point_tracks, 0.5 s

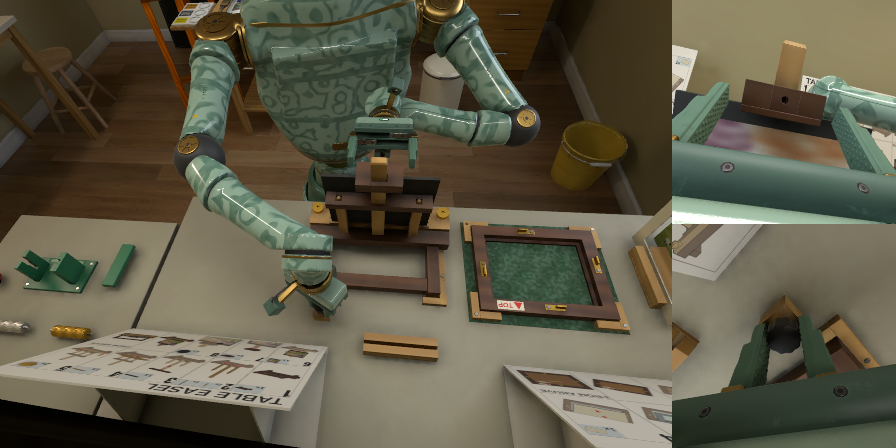R -30 166 740, 7 58 81, -81 -45 39, 28. L 81 -116 656, -14 66 -74, -99 -6 13, 97. Base. Camera 1584, -8 -58 -81
0: (313.0, 277.7, 0.643)
1: (329.5, 311.5, 0.731)
2: (310.6, 298.7, 0.750)
10: (382.9, 126.8, 0.744)
11: (347.8, 157.1, 0.663)
12: (413.6, 159.3, 0.648)
base: (0.000, 0.000, 0.000)

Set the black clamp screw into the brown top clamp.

0: (311.3, 270.7, 0.628)
1: (322.4, 303.1, 0.720)
2: (314.3, 297.7, 0.728)
10: (382.9, 126.8, 0.744)
11: (347.8, 157.1, 0.663)
12: (413.6, 159.2, 0.648)
